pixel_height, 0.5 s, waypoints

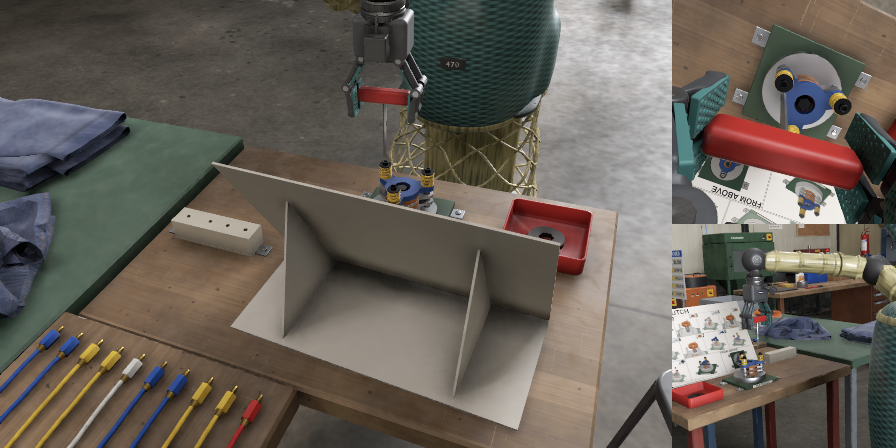R 47 446 853, 0 100 0, 95 0 -31, 82. Camera 658, -4 62 78, 100 7 0

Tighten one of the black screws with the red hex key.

R384109201500503500490
